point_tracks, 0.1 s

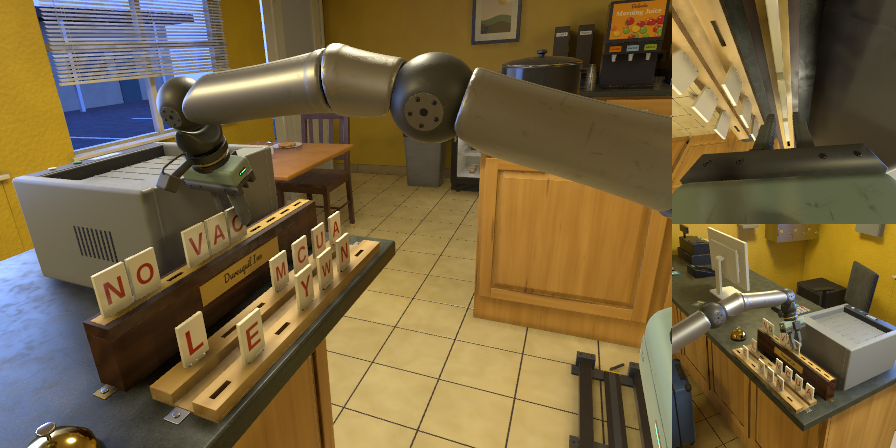R -176 -15 812, 20 72 67, -89 -15 42, 24. Base. Camera 405, -7 -93 -35
0: (210.7, 160.3, 0.732)
1: (246.2, 216.4, 0.803)
2: (226.4, 212.9, 0.822)
base: (0.000, 0.000, 0.000)

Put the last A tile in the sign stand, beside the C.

0: (210.7, 153.8, 0.728)
1: (245.8, 210.7, 0.800)
2: (225.9, 206.9, 0.818)
